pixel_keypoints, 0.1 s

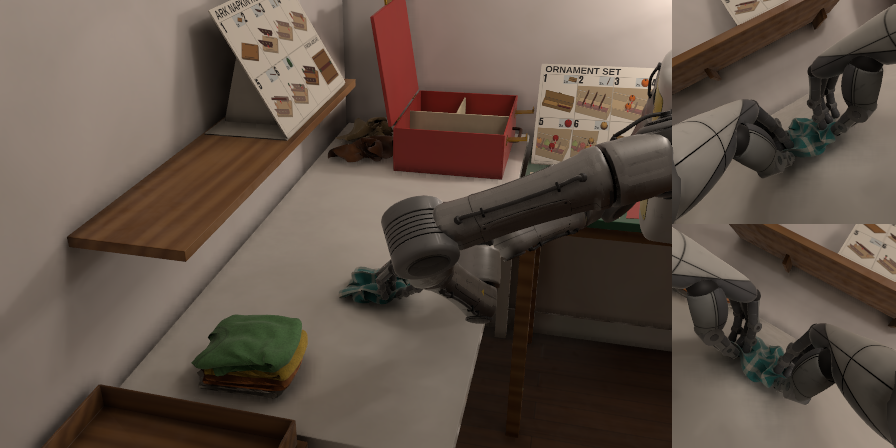R 155 104 1693, -44 84 32, -89 -44 -6, 6, tips 17 41 133, 25 60 135, 6 64 136, -11 65 132. L 129 143 1619, -30 64 71, 82 55 -15, 6, tips 17 -43 133, 25 -63 136, 6 -66 134, -11 -65 132. Base. Camera 888, -4 -89 -45

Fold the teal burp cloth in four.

R594499499581576499558560498t497484502i499518500m500512499r500510499 L582546499572609497549586501t497519501i499486500m500489501r500491500 B500500500
